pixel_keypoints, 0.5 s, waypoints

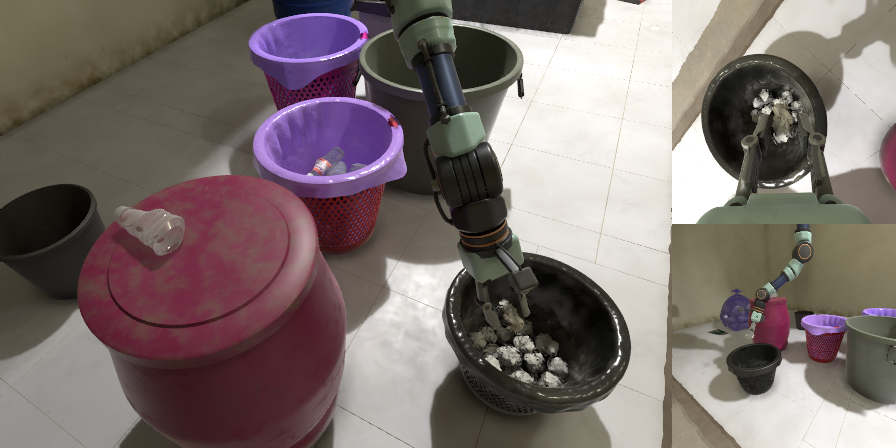R 257 132 633, 38 83 41, -91 41 0, 34. Camera 849, -6 -69 -72

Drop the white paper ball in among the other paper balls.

R666541589693614594667634591
